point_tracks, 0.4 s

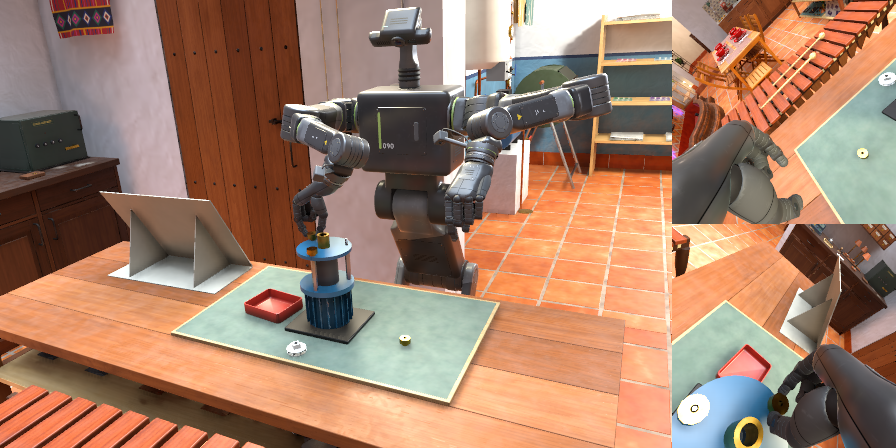R -57 19 1302, 7 94 33, -88 -10 47, 10, tips 15 29 124, 15 64 125, 7 43 72, -10 40 63, -21 40 57. L 253 13 1127, 7 94 33, 60 -31 74, 21, tips 14 -22 124, 15 -73 126, 6 -43 73, -10 -41 66, -21 -39 59. Base. Camera 1519, -7 -94 -33
0: (306.3, 182.0, 1.262)
1: (316.3, 231.7, 1.295)
2: (305.6, 230.4, 1.309)
3: (0.015, 0.029, 0.124)
4: (0.015, 0.064, 0.125)
5: (0.007, 0.043, 0.072)
6: (-0.010, 0.040, 0.063)
7: (-0.021, 0.040, 0.057)
10: (459.3, 172.2, 1.087)
11: (463.4, 226.1, 1.142)
12: (454.8, 232.5, 1.111)
13: (0.014, -0.022, 0.124)
14: (0.015, -0.073, 0.126)
15: (0.006, -0.043, 0.073)
16: (-0.010, -0.041, 0.066)
17: (-0.021, -0.039, 0.059)
base: (0.000, 0.000, 0.000)

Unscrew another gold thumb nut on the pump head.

0: (306.2, 181.8, 1.261)
1: (314.8, 230.2, 1.304)
2: (306.6, 231.6, 1.299)
3: (0.015, 0.033, 0.123)
4: (0.016, 0.057, 0.124)
5: (0.007, 0.043, 0.067)
6: (-0.010, 0.041, 0.059)
7: (-0.021, 0.040, 0.054)
10: (459.5, 172.3, 1.086)
11: (463.5, 226.3, 1.142)
12: (455.0, 232.6, 1.112)
13: (0.015, -0.022, 0.124)
14: (0.015, -0.071, 0.126)
